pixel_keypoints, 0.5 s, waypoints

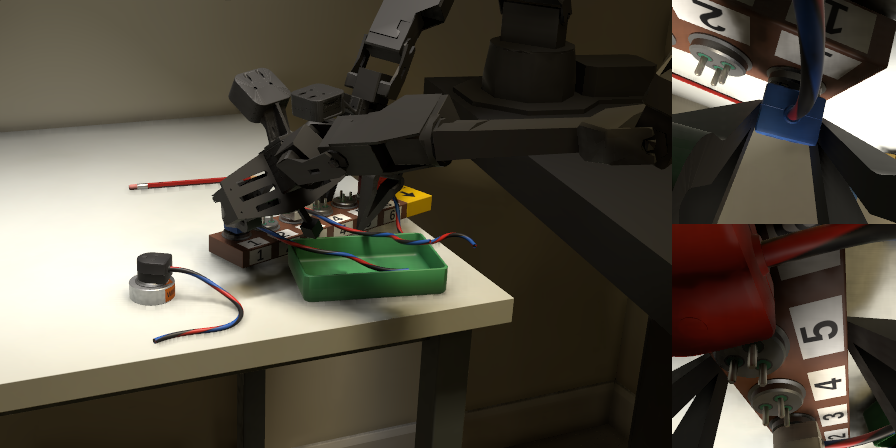R 7 -13 1228, -27 95 15, 69 30 -66, 60. L -105 -13 1122, -56 30 77, -71 31 -63, 27. Camera 451, 3 -93 -36

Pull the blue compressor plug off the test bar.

R531336501483469500527496502 L464423505386486503417473502
